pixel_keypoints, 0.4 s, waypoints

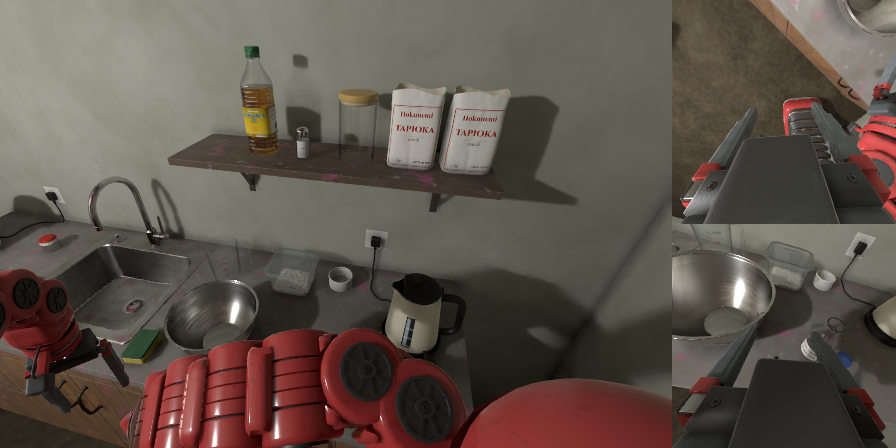R -226 306 768, 17 -3 98, 98 -2 -17, 80. L -444 310 571, 0 84 55, 85 -29 44, 80. Camera 831, 0 -84 -55

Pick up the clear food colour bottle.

R422787522427720513464734508 L230689502292727502228770502
